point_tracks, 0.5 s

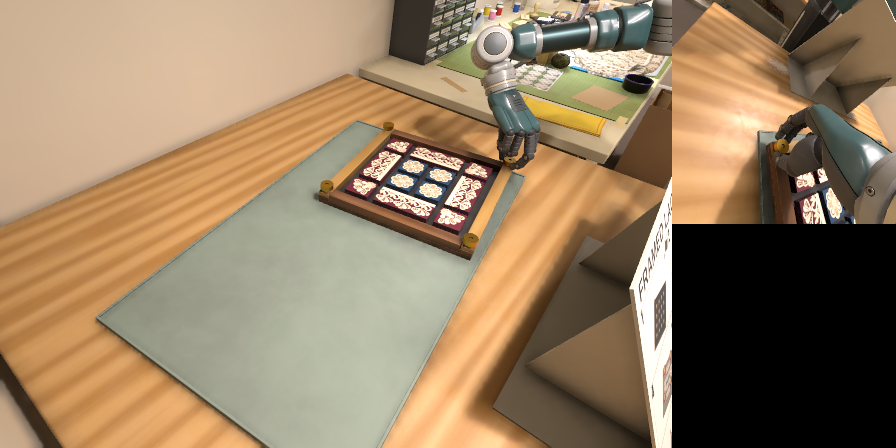R 363 -137 885, -1 78 63, 47 56 -68, 19, tips 15 31 124, 24 63 126, 6 66 125, -10 40 65, -21 39 59. Base. Camera 522, 3 -75 -66
0: (526.0, 102.5, 0.809)
1: (502.2, 153.2, 0.898)
2: (516.1, 161.7, 0.872)
3: (0.015, 0.031, 0.124)
4: (0.024, 0.063, 0.126)
5: (0.006, 0.066, 0.125)
6: (-0.010, 0.040, 0.065)
7: (-0.021, 0.039, 0.059)
base: (0.000, 0.000, 0.000)

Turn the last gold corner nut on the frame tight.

0: (529.1, 102.6, 0.809)
1: (510.1, 155.0, 0.893)
2: (508.8, 159.7, 0.877)
3: (0.016, 0.042, 0.121)
4: (0.023, 0.057, 0.123)
5: (0.006, 0.059, 0.123)
6: (-0.010, 0.040, 0.059)
7: (-0.020, 0.039, 0.054)
